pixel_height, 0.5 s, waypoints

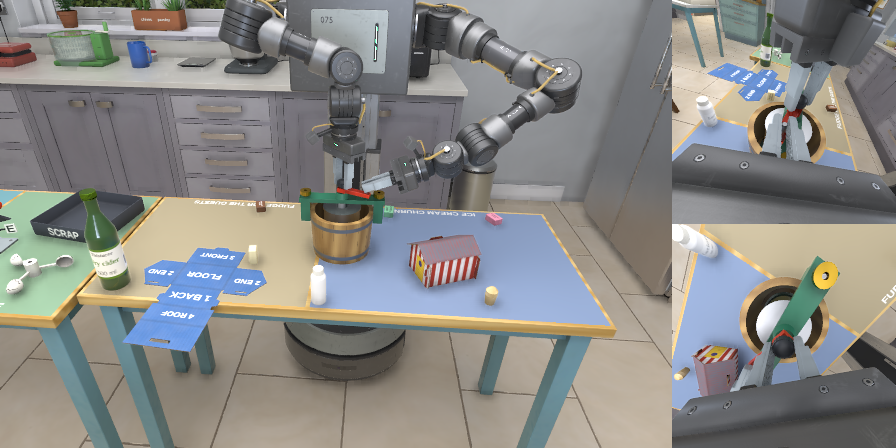R 21 494 1020, 0 100 0, -64 0 77, 28. L 82 496 999, -94 34 -1, -1 0 100, 8. Base. Camera 702, 0 52 85, 100 -1 0

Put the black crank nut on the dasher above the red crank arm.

R342181208500627500498 L366185206500500500501 B500500500
